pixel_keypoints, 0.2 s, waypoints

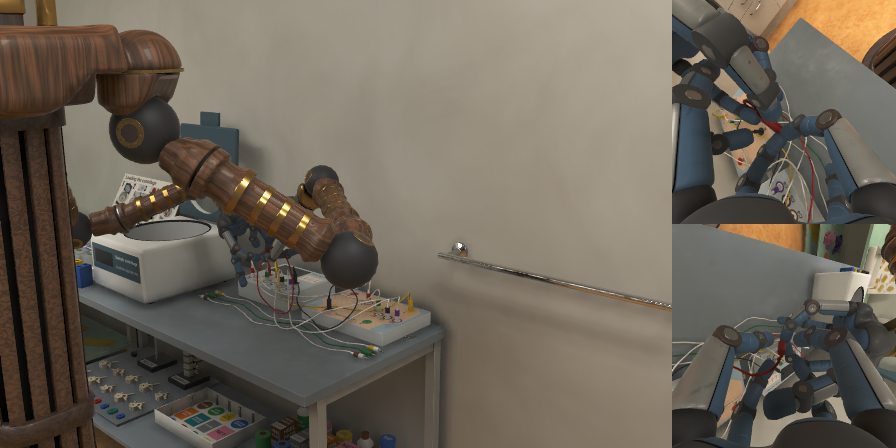R -178 63 1910, -51 58 64, 12 -69 72, 45, tips 0 -33 179, 32 0 179, 0 32 179, -32 0 179. L -200 95 1941, 52 80 -30, -69 18 -70, 0, tips 0 7 163, 117 0 176, 0 -8 163, -117 0 176. Base. Camera 755, -1 -97 -24

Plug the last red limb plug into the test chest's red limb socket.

R452498503429551501433522504t500500500i500500500m500501500r500500500 L404498500t500482483i499500501m500527473r500500500 B500500500
